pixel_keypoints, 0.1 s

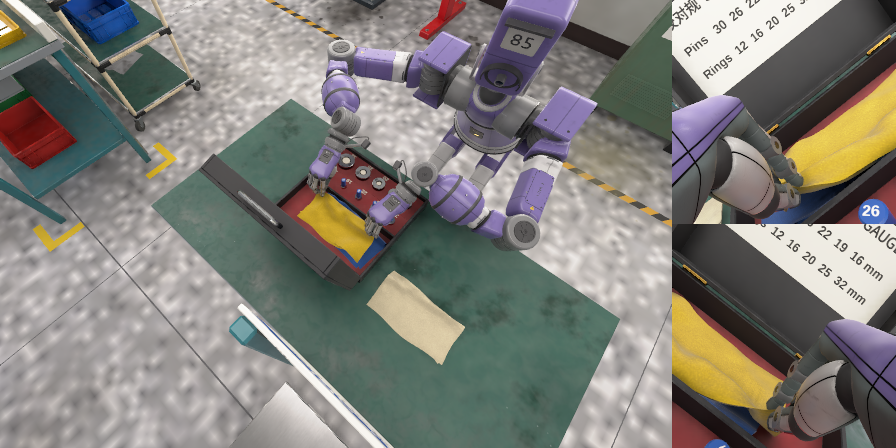R -45 -105 1020, -17 67 73, -52 57 -64, 0, tips 15 40 125, 22 52 126, 3 50 125, -12 47 121. L 104 14 960, -24 61 76, 74 -39 55, 0, tips 15 -39 125, 23 -51 126, 5 -50 125, -12 -47 122. Base. Camera 919, -1 -45 -89

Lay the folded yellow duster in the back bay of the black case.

R490404500t501511495i499496498m501502499r500505501 L548466500t502490496i498504498m500497500r500494501 B500500500
